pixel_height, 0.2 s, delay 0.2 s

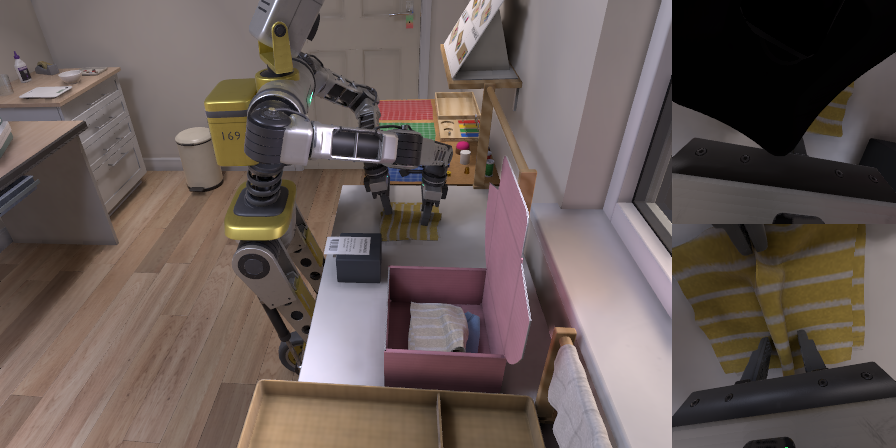R 215 795 1220, -15 99 2, 11 0 99, 38. L 108 767 1230, 23 97 -5, -11 -2 -99, 2. Base. Camera 810, -3 55 83, 100 6 0

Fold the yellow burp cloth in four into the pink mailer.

R423218010501500500493 L387209042500500500499 B500500500
